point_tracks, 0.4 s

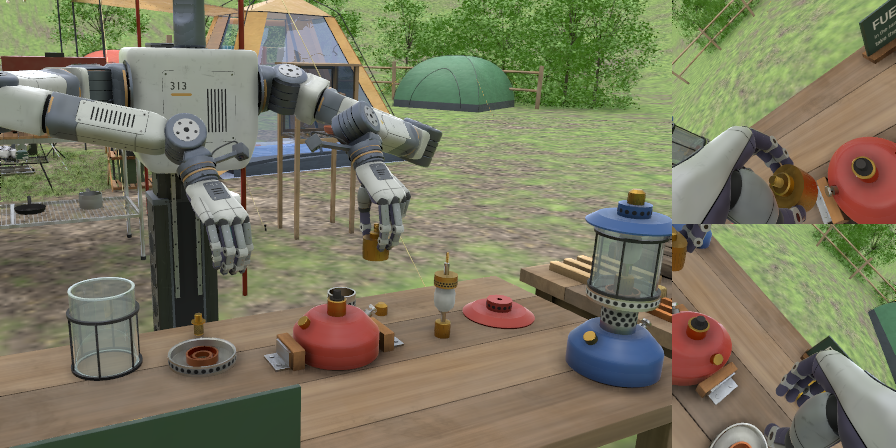R -177 63 1070, -1 97 24, 68 19 -71, 32, tips 15 23 125, 21 70 126, 4 71 125, -12 71 122, -28 73 109. L 74 28 1160, -2 97 25, -52 -23 83, 40, tips 15 -17 124, 24 -72 126, 6 -72 125, -10 -43 56, -22 -42 51. Base. Camera 524, 2 -97 -26
0: (227.3, 190.4, 1.041)
1: (220.5, 257.4, 1.089)
2: (238.3, 264.7, 1.051)
3: (0.015, 0.023, 0.125)
4: (0.021, 0.070, 0.126)
5: (0.004, 0.071, 0.125)
6: (-0.012, 0.071, 0.122)
7: (-0.028, 0.073, 0.109)
10: (378.4, 173.0, 1.129)
11: (366.7, 234.4, 1.185)
12: (385.5, 242.6, 1.135)
13: (0.015, -0.017, 0.124)
14: (0.024, -0.072, 0.126)
15: (0.006, -0.072, 0.125)
16: (-0.010, -0.043, 0.056)
17: (-0.022, -0.042, 0.051)
base: (0.000, 0.000, 0.000)

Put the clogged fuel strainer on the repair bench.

0: (297.1, 196.3, 1.079)
1: (289.1, 261.8, 1.124)
2: (308.8, 267.8, 1.088)
4: (0.021, 0.070, 0.125)
6: (-0.013, 0.071, 0.122)
7: (-0.027, 0.073, 0.109)
10: (426.5, 164.6, 1.193)
11: (417.7, 223.8, 1.244)
12: (427.2, 230.0, 1.202)
13: (0.017, -0.040, 0.119)
14: (0.022, -0.060, 0.123)
15: (0.006, -0.062, 0.122)
